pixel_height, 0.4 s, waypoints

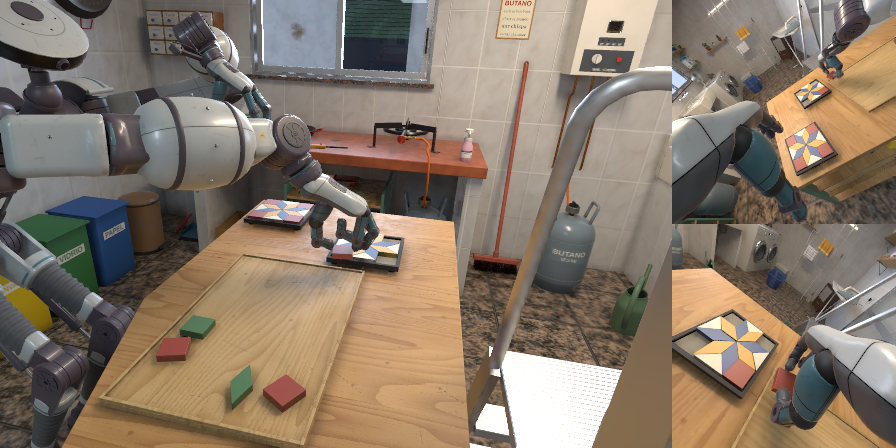R 28 383 779, 1 100 0, 99 -1 -11, 20, tips 24 30 133, 26 85 136, 9 56 78. L -257 200 1145, 0 100 0, -97 0 22, 119, tips 22 14 152, 30 -130 154, 6 -130 154. Camera 445, 1 38 92, 100 -4 0

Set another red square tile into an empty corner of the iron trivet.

R378246054499517498485t501508498i501491496m500499501 L237125244500500500500
